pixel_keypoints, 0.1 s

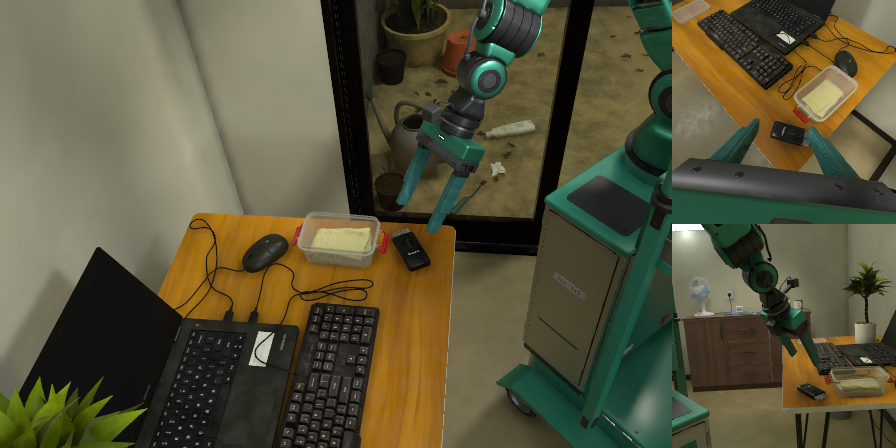R 156 -23 1180, -34 85 41, -46 -53 71, 90. Camera 977, -11 -68 -73

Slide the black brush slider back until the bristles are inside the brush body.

R601408513587511526562460522
